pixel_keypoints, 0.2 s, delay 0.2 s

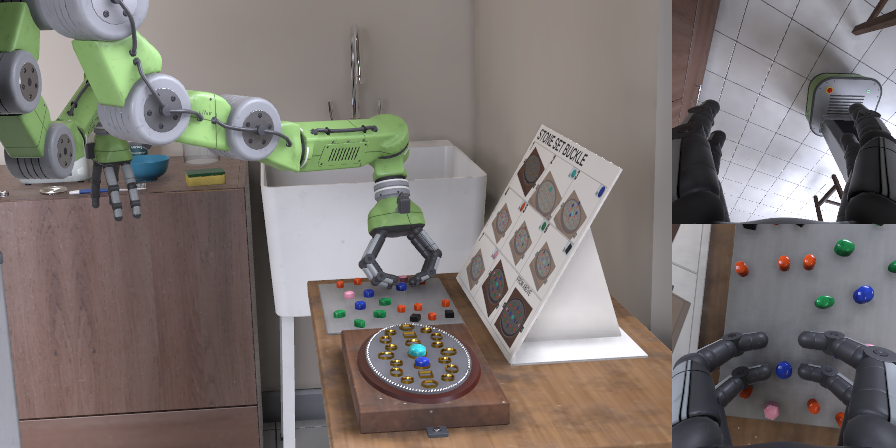R 113 104 1838, 11 97 -20, -98 8 -18, 26, tips 18 -22 131, 18 21 130, -18 21 131, -18 -21 131. L -440 -34 2214, 4 97 23, 48 18 -86, 126, tips 18 74 147, 18 -74 147, -18 -74 147, -18 74 147. Base. Camera 541, -4 -97 -23

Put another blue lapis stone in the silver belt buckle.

R558491501582594501552599501t500500500i500500500m500500500r500500500 L275385500 B500500500
